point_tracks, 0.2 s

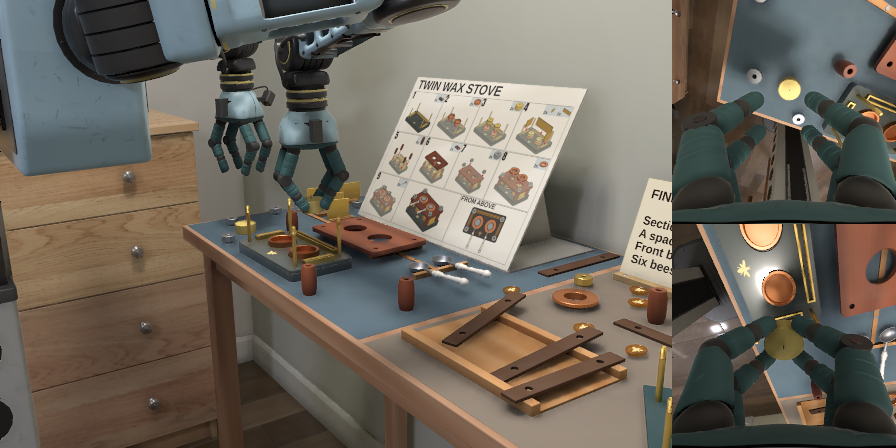R -37 -37 1044, 3 96 27, 95 -11 28, 12, tips 19 -14 130, 19 14 130, -19 16 130, -19 -16 130. L -171 -108 1271, 3 96 27, 79 14 -59, 36, tips 19 26 131, 19 -26 131, -19 -26 131, -19 26 131. Base. Camera 1179, -3 -96 -27
0: (306.6, 117.5, 1.012)
1: (299.6, 199.3, 1.039)
2: (320.5, 197.2, 1.048)
3: (0.019, -0.014, 0.130)
4: (0.019, 0.014, 0.130)
5: (-0.019, 0.016, 0.130)
6: (-0.019, -0.016, 0.130)
10: (236.9, 96.7, 1.238)
11: (252.2, 164.9, 1.255)
12: (230.3, 162.0, 1.287)
13: (0.019, 0.026, 0.131)
14: (0.019, -0.026, 0.131)
15: (-0.019, -0.026, 0.131)
16: (-0.019, 0.026, 0.131)
base: (0.000, 0.000, 0.000)

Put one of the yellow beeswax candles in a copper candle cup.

0: (299.5, 132.9, 1.045)
1: (297.2, 211.5, 1.073)
2: (308.7, 209.5, 1.083)
3: (0.019, -0.008, 0.128)
4: (0.019, 0.003, 0.126)
5: (-0.019, 0.005, 0.126)
6: (-0.019, -0.003, 0.126)
10: (237.0, 96.6, 1.239)
11: (252.3, 164.8, 1.255)
12: (230.5, 161.9, 1.287)
13: (0.018, 0.027, 0.131)
15: (-0.019, -0.026, 0.132)
16: (-0.019, 0.026, 0.132)
